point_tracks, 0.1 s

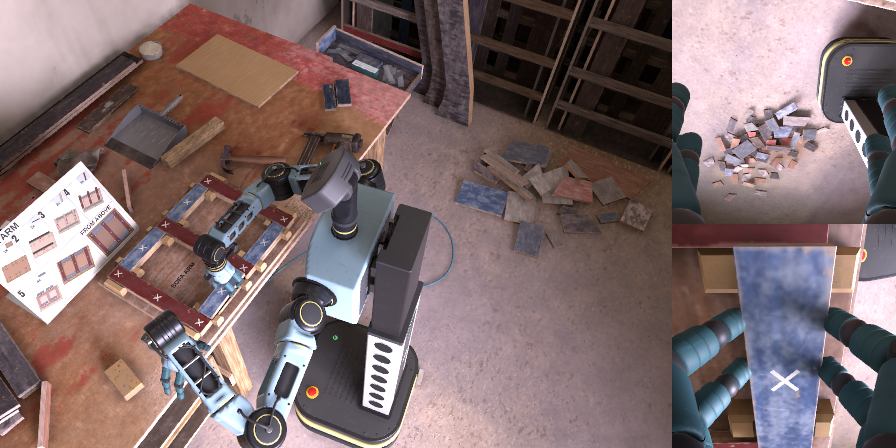R -339 188 1744, 5 54 84, 86 41 -31, 43, tips 19 -29 130, 19 30 131, -19 30 131, -19 -29 130. L -369 358 1400, 1 59 81, 36 -76 54, 112, tips 19 66 131, 19 -66 131, -19 -66 131, -19 66 131. Base. Camera 2382, -1 -59 -81
0: (216.8, 265.1, 1.643)
1: (217.6, 279.1, 1.753)
2: (233.7, 288.0, 1.734)
3: (0.019, -0.029, 0.130)
4: (0.019, 0.030, 0.131)
5: (-0.019, 0.030, 0.131)
6: (-0.019, -0.029, 0.130)
10: (174.9, 347.4, 1.302)
11: (199.7, 344.0, 1.435)
12: (172.8, 391.4, 1.364)
13: (0.019, 0.066, 0.131)
14: (0.019, -0.066, 0.131)
15: (-0.019, -0.066, 0.131)
16: (-0.019, 0.066, 0.131)
base: (0.000, 0.000, 0.000)

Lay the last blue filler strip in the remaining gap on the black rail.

0: (217.1, 266.8, 1.647)
1: (219.1, 282.4, 1.754)
2: (231.3, 289.2, 1.740)
3: (0.019, 0.003, 0.118)
4: (0.018, -0.021, 0.099)
5: (-0.020, -0.021, 0.099)
6: (-0.020, 0.019, 0.101)
10: (174.9, 347.6, 1.302)
11: (199.7, 344.1, 1.435)
12: (172.8, 391.6, 1.364)
